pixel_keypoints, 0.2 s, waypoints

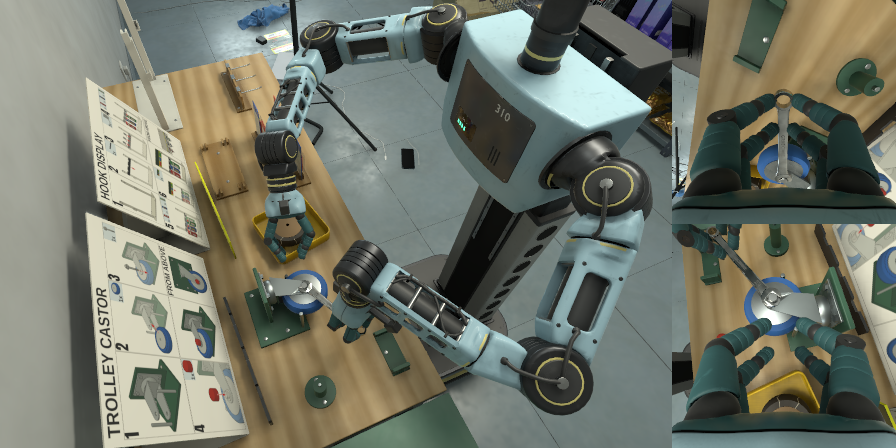R -95 59 879, 11 97 24, -98 14 -10, 24, tips 18 -20 131, 19 20 131, -19 20 131, -19 -19 131. L 34 197 813, -2 58 81, -64 62 -45, 13, tips 19 14 130, 19 -15 131, -19 -13 131, -19 11 130. Base. Camera 1672, 1 -59 -81

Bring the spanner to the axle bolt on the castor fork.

R447458500463537500446542501i500500500m500499500r500500500 L513615490506659495513649487t500490496i500517493m500516493r500485493 B500500500
